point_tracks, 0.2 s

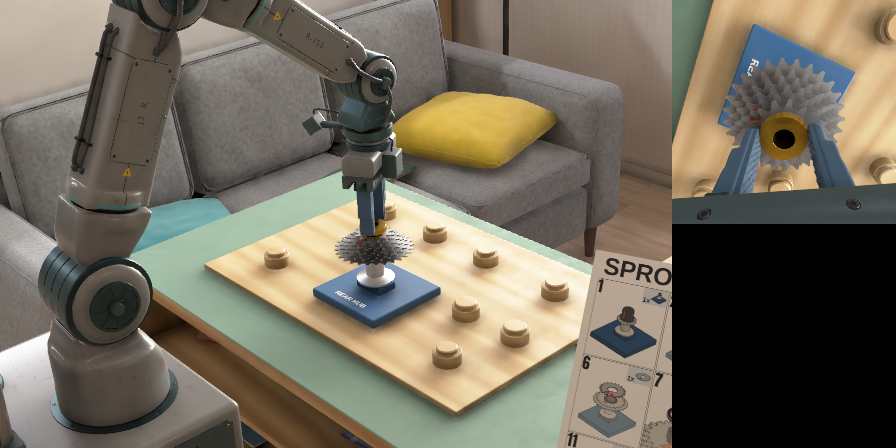R 54 -6 1605, 6 89 45, 35 -44 83, 39. Base. Camera 850, -6 -89 -44
0: (367.8, 143.9, 1.552)
1: (365.3, 227.7, 1.581)
2: (378.1, 210.4, 1.630)
base: (0.000, 0.000, 0.000)

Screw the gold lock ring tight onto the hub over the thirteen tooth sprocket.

0: (366.9, 144.6, 1.553)
1: (363.0, 226.4, 1.588)
2: (380.4, 212.9, 1.624)
